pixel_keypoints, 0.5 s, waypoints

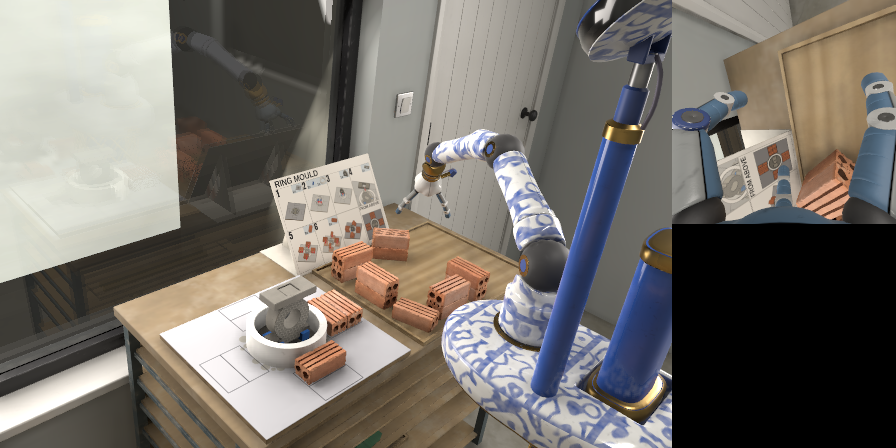R 291 -74 2003, -5 53 84, -7 84 -54, 142, tips 0 -54 147, 81 47 141, -81 46 141. Base. Camera 984, 7 -88 -46

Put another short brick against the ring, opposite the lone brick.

R592434500t500500500i500500500m500500500 B500613500
